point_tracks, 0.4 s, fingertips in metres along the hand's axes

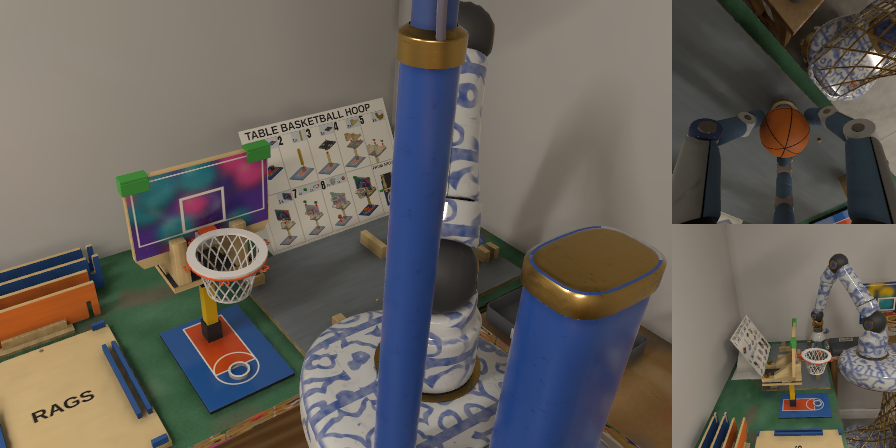R 189 122 1306, -1 85 52, -65 39 -65, 49, tips 0 -32 146, 29 17 146, -28 16 146. Base. Camera 1657, 1 -85 -53
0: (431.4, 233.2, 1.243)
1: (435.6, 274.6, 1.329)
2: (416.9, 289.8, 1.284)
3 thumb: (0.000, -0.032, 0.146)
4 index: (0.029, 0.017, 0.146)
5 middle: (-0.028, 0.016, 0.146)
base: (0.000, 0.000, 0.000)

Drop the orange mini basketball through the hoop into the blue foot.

0: (432.3, 229.1, 1.239)
1: (434.2, 272.7, 1.319)
2: (419.1, 284.4, 1.284)
3 thumb: (0.000, -0.022, 0.143)
4 index: (0.015, 0.009, 0.142)
5 middle: (-0.014, 0.008, 0.142)
